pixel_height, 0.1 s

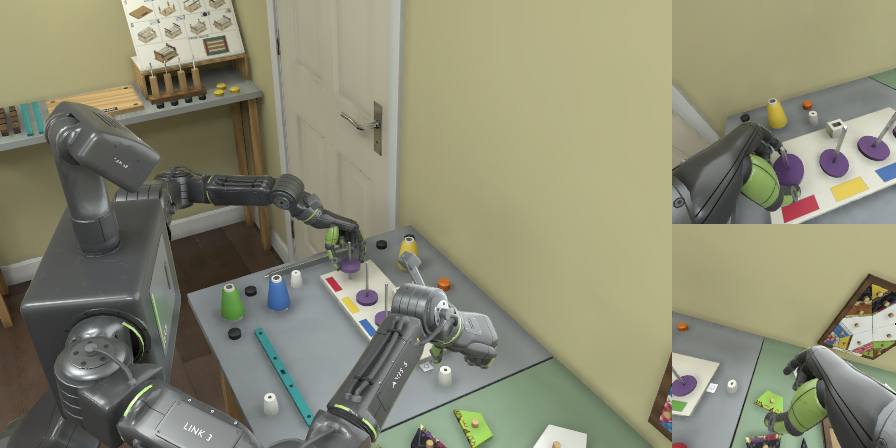R 184 784 792, -7 95 30, 97 0 23, 41, tips 15 9 125, 15 86 126, 6 44 74, -10 40 66, -21 39 59. L 6 912 1227, 21 89 -40, -88 -1 -47, 30, tips 14 -15 124, 15 -75 125, 6 -45 62, -10 -43 56, -22 -42 51. Base. Camera 978, -2 55 84, 100 3 0

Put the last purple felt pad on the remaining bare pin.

R459352194500500500501t500500500i500500500m500500500r500500499l500500499 L349268042500500500485t502487498i501511498m500500500r500501500l501500500 B500500500
